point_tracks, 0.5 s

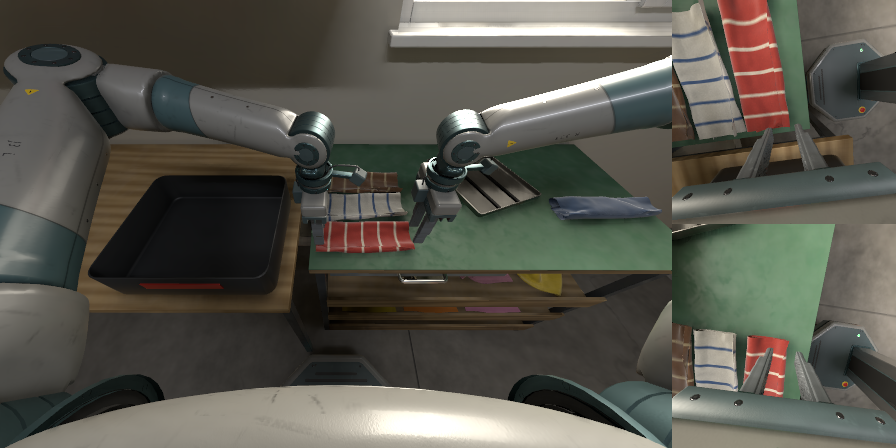R 207 17 575, 0 61 79, 0 79 -61, 40. L -42 20 573, -1 61 79, 0 79 -61, 40. Base. Head 0 52. Camera 553, 0 -61 -79
0: (431.7, 196.9, 0.480)
1: (413.2, 220.4, 0.593)
2: (418.3, 239.5, 0.556)
10: (315.6, 198.4, 0.478)
11: (318.0, 240.9, 0.555)
12: (319.1, 221.6, 0.592)
base: (0.000, 0.000, 0.000)
head: (0.001, 0.908)

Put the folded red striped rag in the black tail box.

0: (421.1, 215.7, 0.534)
1: (405.8, 232.8, 0.649)
2: (409.9, 251.2, 0.614)
10: (317.1, 219.0, 0.529)
11: (319.5, 254.4, 0.608)
12: (320.4, 235.7, 0.644)
head: (0.004, 0.907)
